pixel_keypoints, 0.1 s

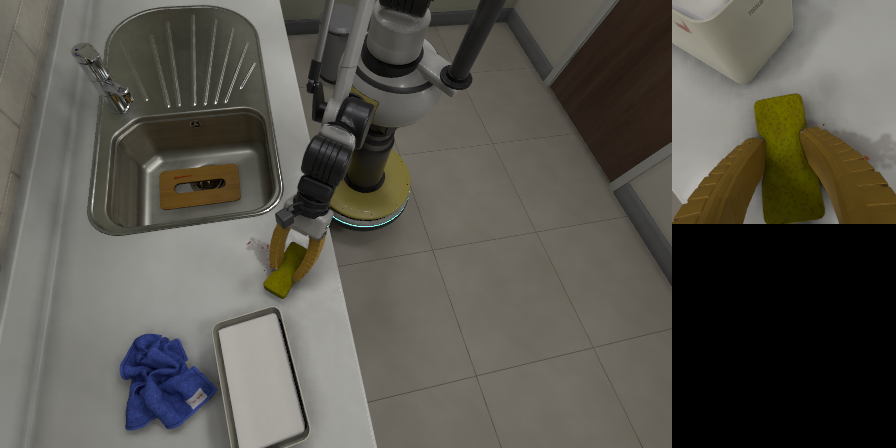R -103 99 721, -34 80 49, -88 -46 14, 33. Camera 1585, 8 -43 -90

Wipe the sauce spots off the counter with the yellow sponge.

R465500505458575506439559504
